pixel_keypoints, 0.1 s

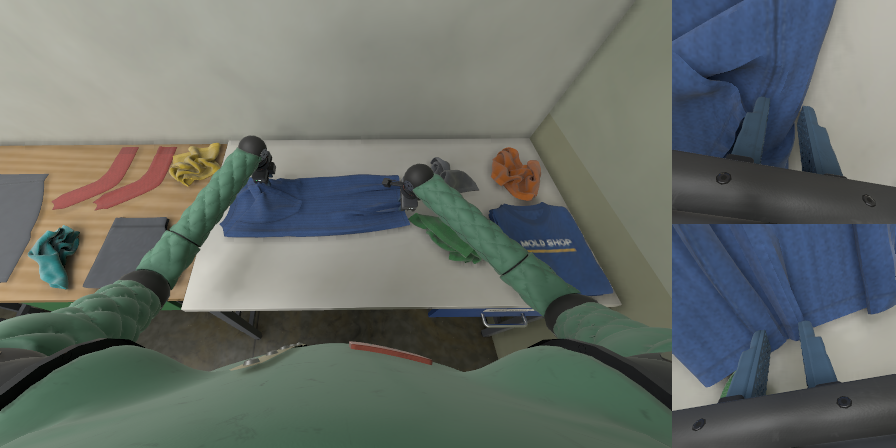R 246 -74 1011, -2 30 95, 5 -95 30, 27. L -263 -174 1059, 1 30 96, 9 -95 29, 27. Base. Head 0 58. Camera 1674, 0 -52 -85

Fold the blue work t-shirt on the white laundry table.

R574444488563476487564454491 L421401493432416495427436491 B500500500 E500500
